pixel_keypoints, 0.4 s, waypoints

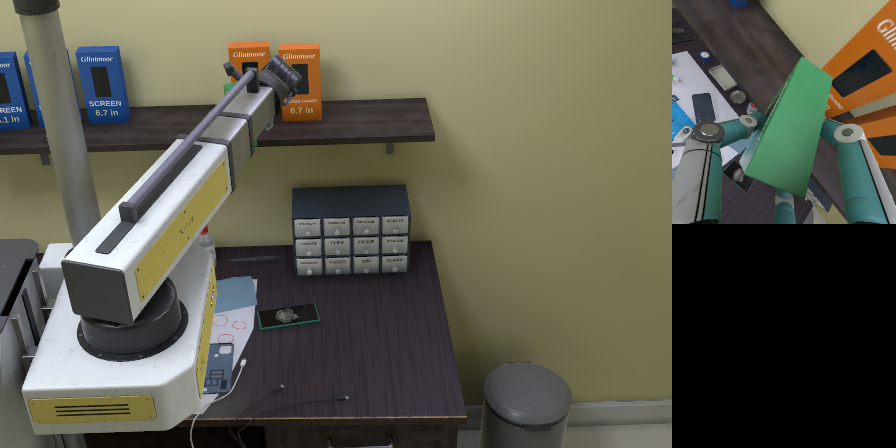R -204 -248 1966, -36 17 92, 88 -27 40, 36, tips 0 -33 147, 19 12 145, -19 12 144. Camera 1407, -2 -83 -56

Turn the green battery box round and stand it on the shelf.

R398291530364330514375321517t500517494i500489498m500491498
